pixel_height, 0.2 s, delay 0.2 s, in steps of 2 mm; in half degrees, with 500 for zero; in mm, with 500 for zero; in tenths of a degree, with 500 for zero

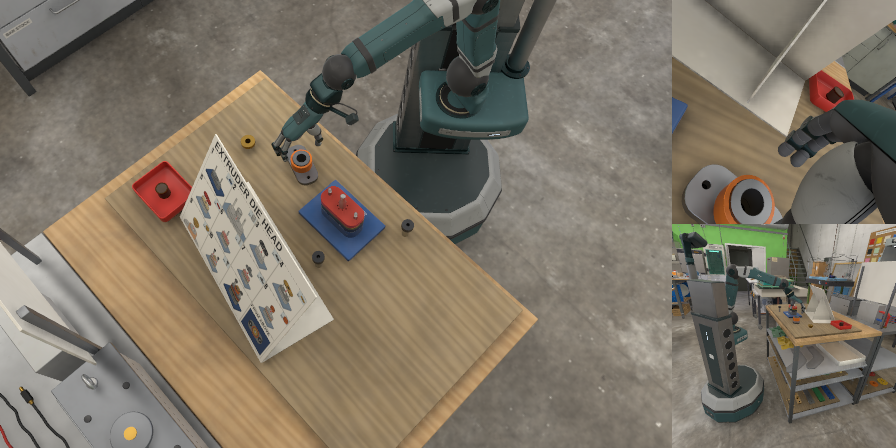R -70 1236 730, 3 100 -5, -91 0 -42, 75, tips 15 2 125, 21 92 126, 4 92 125. Base. Camera 2137, 1 92 39, 100 -1 0

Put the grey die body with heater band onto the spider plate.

R300158427500500500480t501519499i499488500m500492500 B500500500
